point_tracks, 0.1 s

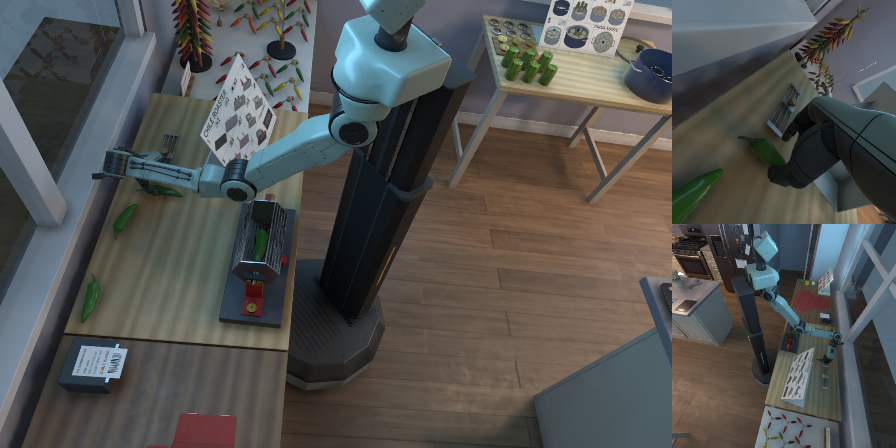R -595 -136 1589, 11 57 81, 1 -82 57, 31, tips 19 22 149, 20 91 150, 8 52 89, -13 48 79. Base. Camera 1352, 15 -56 -81
0: (139.0, 157.2, 1.492)
1: (153.4, 187.9, 1.575)
2: (156.9, 176.1, 1.604)
3: (0.019, 0.022, 0.149)
4: (0.020, 0.091, 0.150)
5: (0.008, 0.052, 0.089)
6: (-0.013, 0.048, 0.079)
base: (0.000, 0.000, 0.000)

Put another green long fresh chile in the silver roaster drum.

0: (140.0, 160.9, 1.506)
1: (154.1, 191.2, 1.589)
2: (157.7, 179.4, 1.618)
3: (0.020, 0.021, 0.149)
5: (0.008, 0.053, 0.089)
6: (-0.014, 0.048, 0.079)
